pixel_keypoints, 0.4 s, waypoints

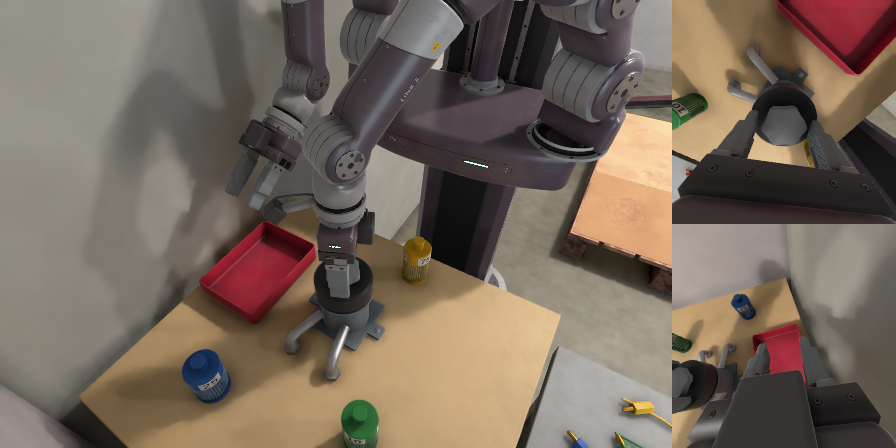R -157 -50 690, -48 88 4, -76 -44 49, 44. L 12 70 625, 5 70 71, 16 -71 68, 70. Base. Camera 625, -5 -70 -71

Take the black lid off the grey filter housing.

R441364501 L503482502524540489487593514 B500500500
